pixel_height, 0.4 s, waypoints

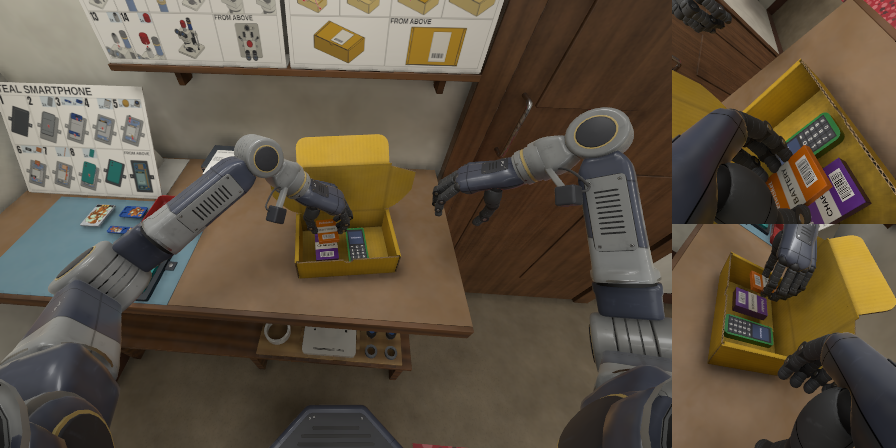R 250 420 377, -5 100 2, -93 -6 36, 60, tips 15 9 124, 21 84 126, 4 84 125, -13 85 122, -28 87 109. L -19 493 399, -1 100 7, -100 0 -8, 41, tips 16 -18 125, 21 -75 125, 4 -73 126, -12 -68 121, -28 -70 109. Base. Head 0 50. Camera 585, 0 77 64, 100 0 0

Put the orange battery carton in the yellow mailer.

R457214165500500500499t500501500i500500500m500500500r500499500 L327239046500500500485t500483497i500505499m501511496r500501500l500500500 B500500500
